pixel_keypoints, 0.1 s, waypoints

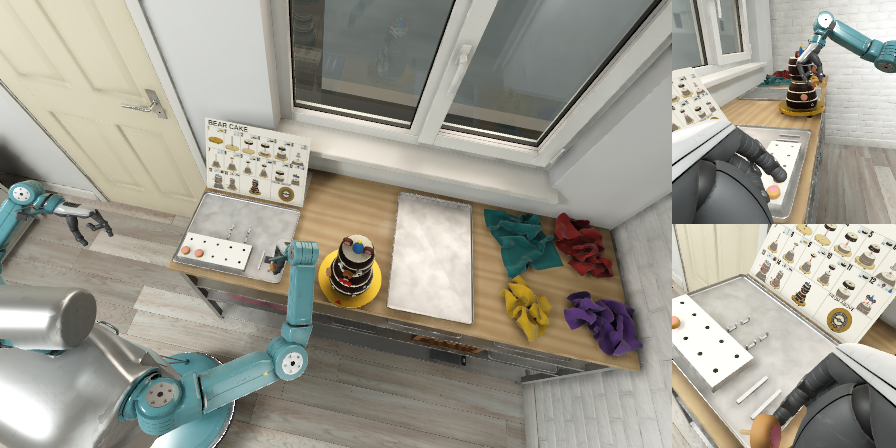R -194 133 1123, -41 68 61, -13 -71 69, 16, tips 15 23 125, 16 63 126, 7 44 65. L -767 43 1114, 29 87 40, -93 36 -11, 44, tips 15 -6 124, 15 -87 126, 6 -44 75. Base. Camera 1263, 7 -49 -87

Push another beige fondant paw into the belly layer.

R496561460471582470472573461t500505499i500495499m500500500 L240469500251525499274512500t499501501i500500499m500500500 B500500500
